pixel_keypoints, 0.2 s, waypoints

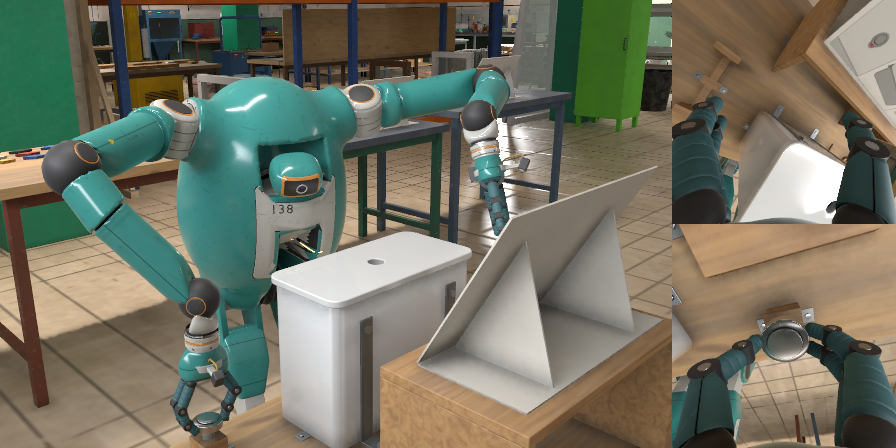R -230 351 1258, 1 96 29, -84 17 -51, 44, tips 0 -31 145, 12 30 146, -12 31 147. L 340 5 1435, 18 98 -11, -25 -6 -97, 126, tips 0 75 145, 12 -74 147, -12 -74 147. Base. Camera 774, -2 -96 -29

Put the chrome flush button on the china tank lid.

R367677493384761490358774496t500519494i500484496m500484496 L651418500m500500500 B500500500
